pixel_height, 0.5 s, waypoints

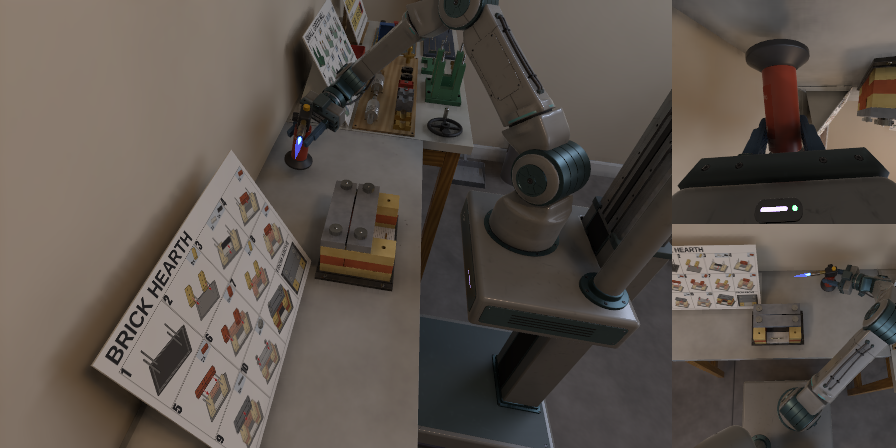R -58 558 916, -57 38 -73, 81 17 -55, 41. Base. Camera 683, 4 68 73, 100 -6 0

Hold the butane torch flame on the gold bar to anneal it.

R326145165544461538490 B500500500
